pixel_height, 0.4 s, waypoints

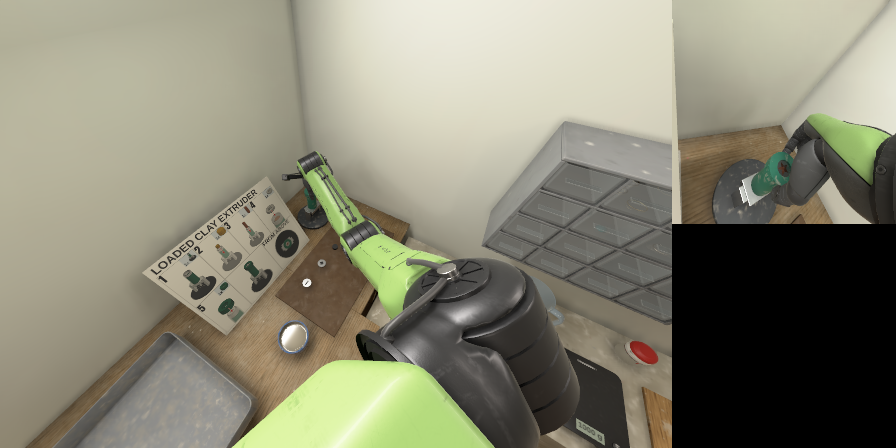R -99 600 638, 0 100 0, -13 0 99, 29, tips 10 15 124, 16 74 125, 6 45 69, -10 42 62. Base. Head -38 52. Camera 754, 0 78 62, 100 0 0

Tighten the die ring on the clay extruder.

R310190154500501500502t491501500i514500500m500500499r500500500 B500500500
